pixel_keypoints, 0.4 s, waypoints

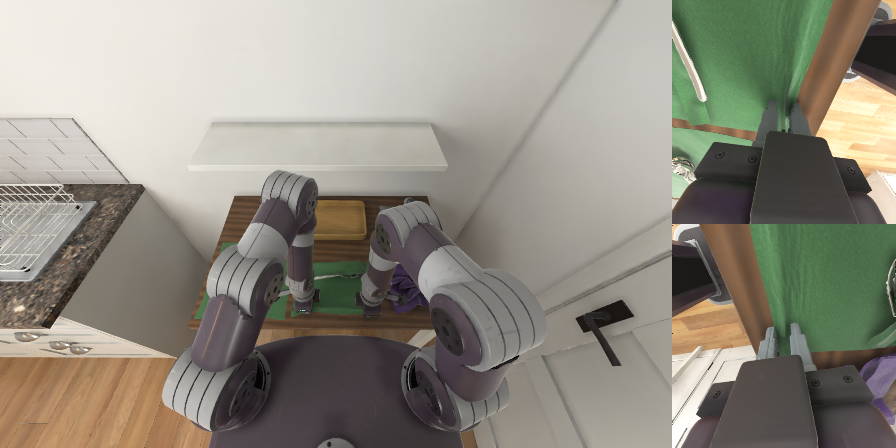R 105 288 821, 0 61 79, -1 -79 61, 20. L -96 279 828, 0 62 79, -1 79 -62, 20. Base. Head 0 52. Camera 838, 0 -61 -79

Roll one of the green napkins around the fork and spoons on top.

R534604505531631508530618501 L467598505470626508471614500
